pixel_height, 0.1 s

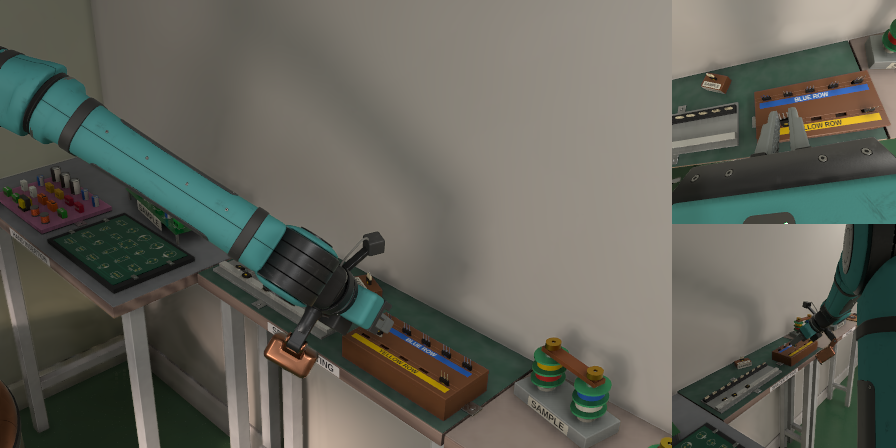R 69 681 1002, 50 71 50, 71 -1 -70, 14. Base. Camera 764, 0 46 89, 100 -1 0

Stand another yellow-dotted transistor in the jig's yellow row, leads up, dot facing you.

R397335080518502482496 B500500500
